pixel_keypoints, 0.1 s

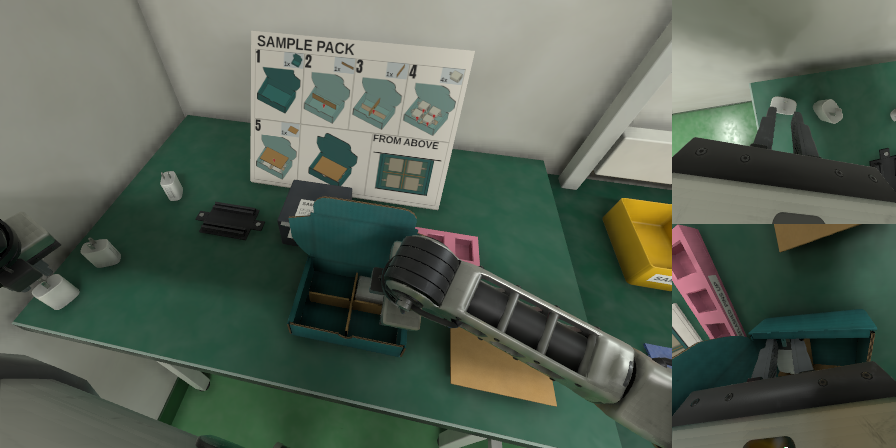R 96 115 545, 3 31 95, -19 93 -30, 19. L -457 79 497, -35 38 86, 55 -65 52, 22. Base. Head 17 52. Camera 534, 0 -62 -78

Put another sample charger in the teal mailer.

R576582429564582445560619443 L162547542216567533188596534
